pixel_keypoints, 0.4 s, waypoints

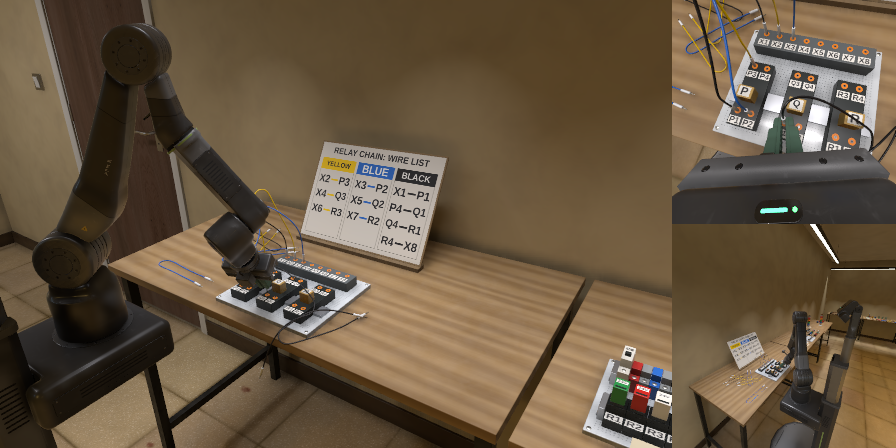R -171 140 1221, 21 50 84, 96 7 -28, 5. Base. Camera 677, -5 -92 -39

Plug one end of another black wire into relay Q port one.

R409552501424584500430586502 B500500500
